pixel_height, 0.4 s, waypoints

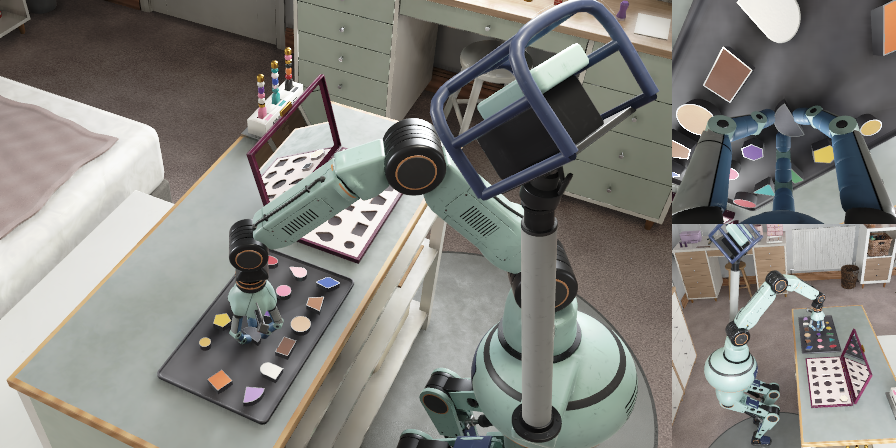R -140 1250 988, -1 100 0, -98 -1 21, 23, tips 0 -19 145, 18 10 146, -17 9 145. Base. Camera 1272, 2 69 72, 100 -2 0

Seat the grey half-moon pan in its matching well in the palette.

R253325039500499500485t500506497i489494495m509496496 B500500500
